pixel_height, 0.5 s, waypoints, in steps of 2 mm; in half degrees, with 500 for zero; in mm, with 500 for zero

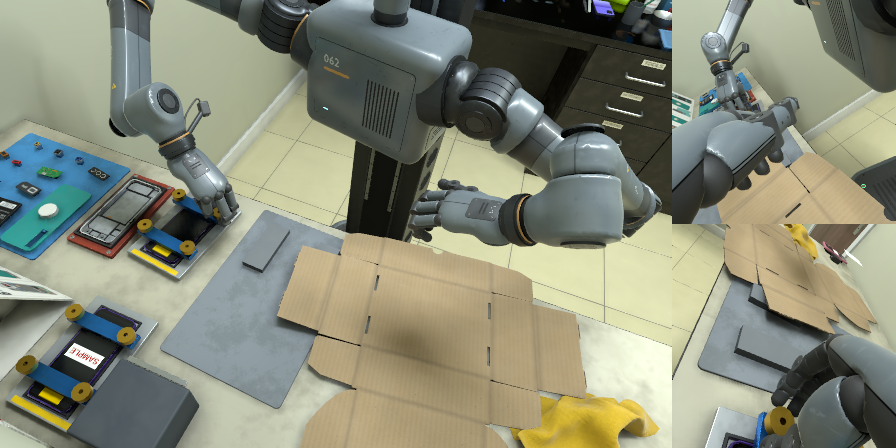R -199 642 556, 1 100 1, 72 0 -69, 26, tips 17 25 124, 25 67 124, 6 69 124, -14 43 57. L 211 513 412, 2 97 23, 88 9 -47, 0, tips 67 -95 79, 27 -81 105, 6 -85 111, -16 -79 106. Camera 1516, 4 77 64, 100 -5 0

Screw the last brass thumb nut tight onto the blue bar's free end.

R217209437500414500502t500498500i500502500m500500500r500497509 L451232502500500500500t499500500i500500500m500500499r500501500
